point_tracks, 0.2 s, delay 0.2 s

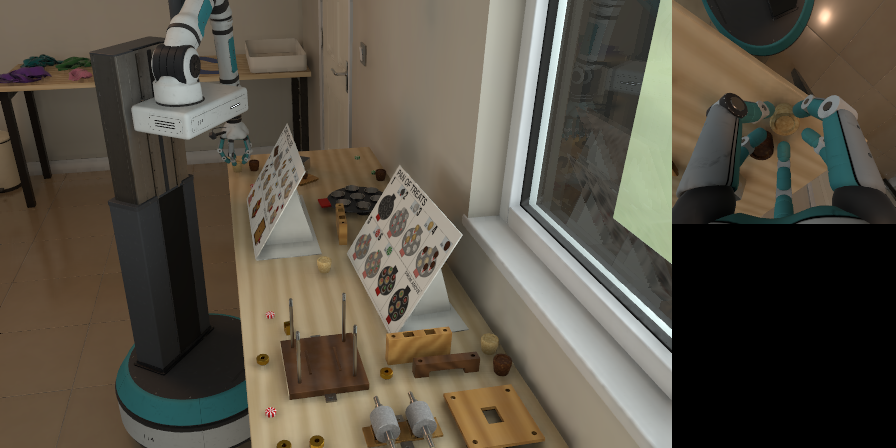R -374 -244 2394, 1 89 46, 15 -45 88, 47, tips 0 -32 146, 29 -10 146, 19 26 146, -19 26 146, -30 -10 146. Base. Camera 1773, 0 -89 -46
0: (233.4, 127.8, 2.340)
1: (233.3, 161.5, 2.365)
2: (238.5, 155.1, 2.424)
3: (0.000, -0.032, 0.146)
4: (0.029, -0.010, 0.146)
5: (0.019, 0.026, 0.146)
6: (-0.019, 0.026, 0.146)
7: (-0.030, -0.010, 0.146)
base: (0.000, 0.000, 0.000)

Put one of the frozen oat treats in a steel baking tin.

0: (233.6, 131.4, 2.346)
1: (233.7, 164.7, 2.373)
2: (238.5, 158.7, 2.428)
3: (0.000, -0.027, 0.147)
4: (0.025, -0.008, 0.147)
5: (0.016, 0.023, 0.147)
6: (-0.017, 0.023, 0.147)
7: (-0.027, -0.009, 0.146)
